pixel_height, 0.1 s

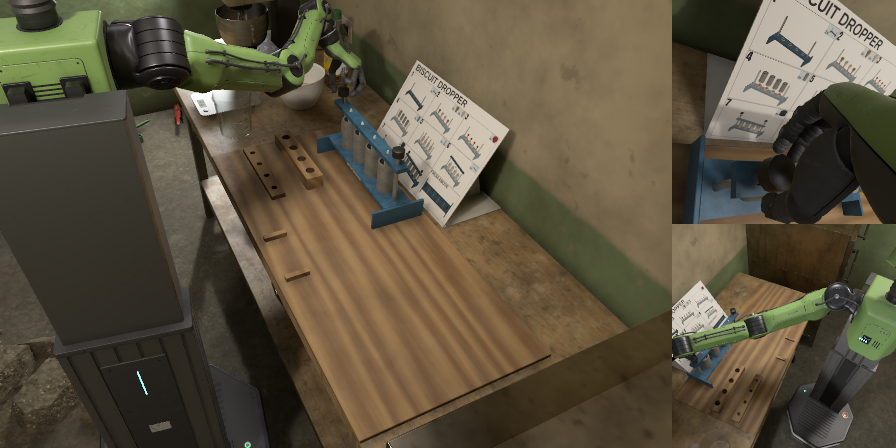R 25 746 1409, -13 98 -15, 98 11 -14, 38, tips 14 21 124, 24 74 126, 6 74 125, -10 40 65. Base. Camera 969, 0 66 75, 100 0 0

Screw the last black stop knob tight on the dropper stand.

R343089223483444497501t500500500i500501500m500500500r500500500
